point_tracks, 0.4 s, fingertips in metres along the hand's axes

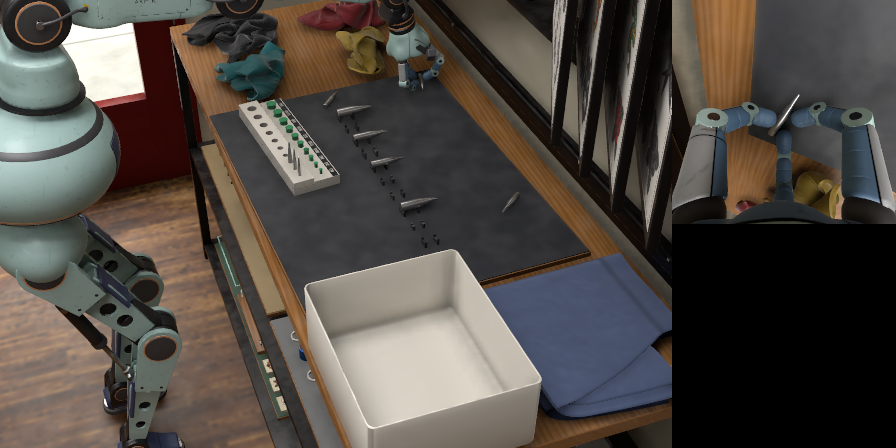R 186 -319 2224, 29 68 67, -95 25 17, 20, tips 0 -18 132, 16 9 132, -16 9 133. Base. Camera 1151, -3 -78 -62
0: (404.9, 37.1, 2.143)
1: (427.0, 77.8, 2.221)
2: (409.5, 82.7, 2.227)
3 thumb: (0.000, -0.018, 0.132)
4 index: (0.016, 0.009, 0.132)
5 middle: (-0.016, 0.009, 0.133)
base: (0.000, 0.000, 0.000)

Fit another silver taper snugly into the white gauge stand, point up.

0: (404.8, 38.5, 2.146)
1: (424.1, 79.9, 2.225)
2: (412.1, 83.2, 2.229)
3 thumb: (0.000, -0.013, 0.130)
4 index: (0.009, 0.006, 0.129)
5 middle: (-0.008, 0.004, 0.129)
